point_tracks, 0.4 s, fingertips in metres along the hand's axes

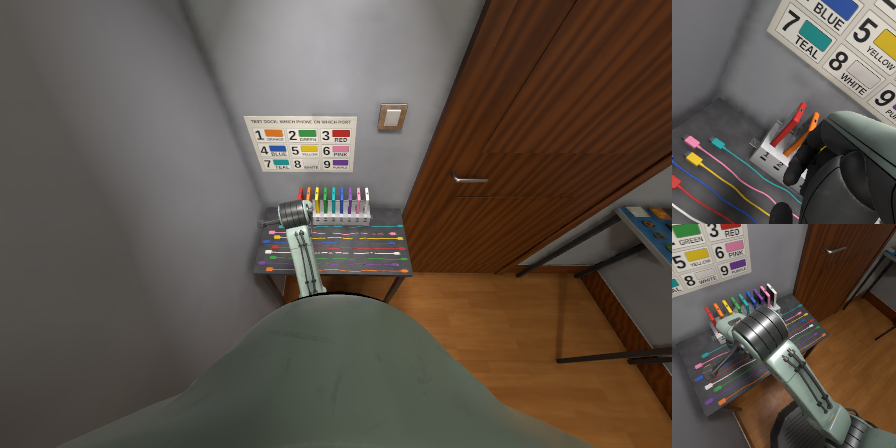R -136 13 832, -3 59 80, -2 -80 59, 10, tips 22 35 128, 24 77 130, 8 52 90, -13 48 80. Base. Camera 1644, 0 -58 -82
0: (294.5, 205.2, 0.735)
1: (298.0, 229.8, 0.823)
2: (298.6, 223.2, 0.841)
3 thumb: (0.022, 0.035, 0.128)
4 index: (0.024, 0.077, 0.130)
5 middle: (0.008, 0.052, 0.090)
6 ring: (-0.013, 0.048, 0.080)
base: (0.000, 0.000, 0.000)

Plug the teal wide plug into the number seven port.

0: (290.8, 204.5, 0.826)
1: (291.6, 227.7, 0.908)
2: (291.6, 222.0, 0.927)
